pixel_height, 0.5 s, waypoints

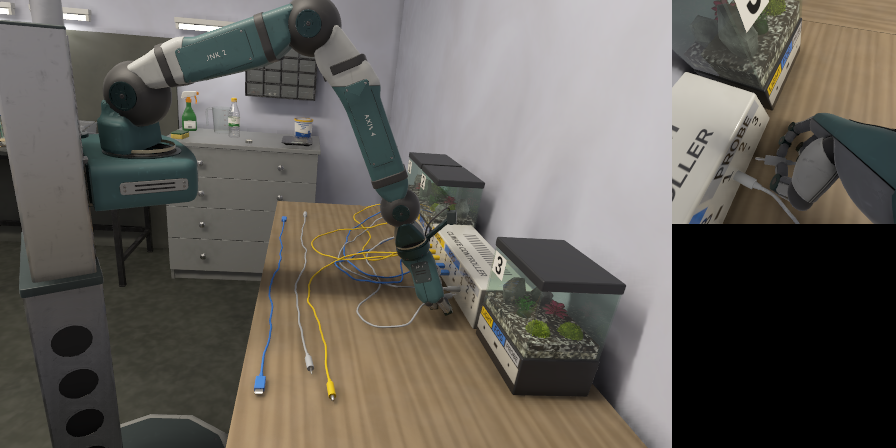R 260 462 817, 48 68 55, 5 61 -79, 0, tips 17 35 107, 24 55 109, 7 45 61. Base. Camera 491, 3 35 94, 100 -8 0

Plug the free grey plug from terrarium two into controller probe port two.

R442298031510523503499t503511494i497489492m500500501 B500500500
